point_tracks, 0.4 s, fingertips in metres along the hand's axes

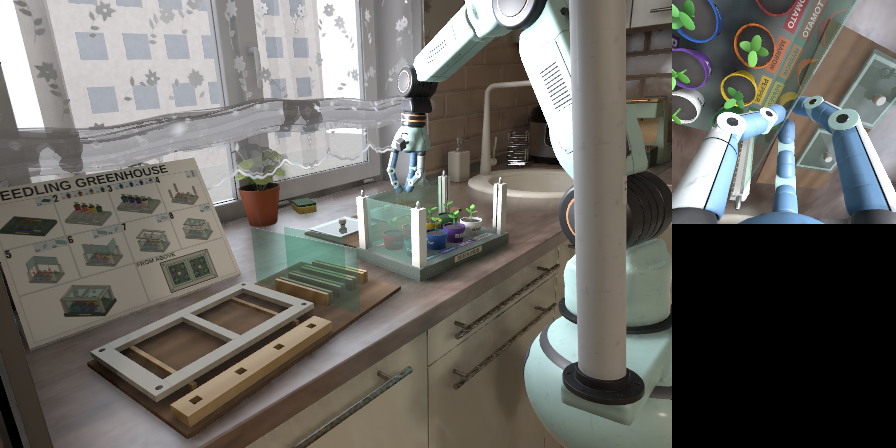R 180 -95 1143, -4 95 30, -57 -27 78, 9, tips 0 -7 146, 16 7 149, -10 9 147. Base. Camera 397, -7 -96 -28
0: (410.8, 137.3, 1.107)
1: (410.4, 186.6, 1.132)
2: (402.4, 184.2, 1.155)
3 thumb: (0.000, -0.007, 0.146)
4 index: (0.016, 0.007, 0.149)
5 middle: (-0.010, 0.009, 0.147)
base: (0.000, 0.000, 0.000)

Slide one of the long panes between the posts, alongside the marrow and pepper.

0: (408.2, 124.9, 1.093)
1: (410.5, 175.7, 1.110)
2: (398.3, 172.5, 1.146)
3 thumb: (0.000, -0.021, 0.146)
4 index: (0.022, 0.011, 0.148)
5 middle: (-0.019, 0.012, 0.147)
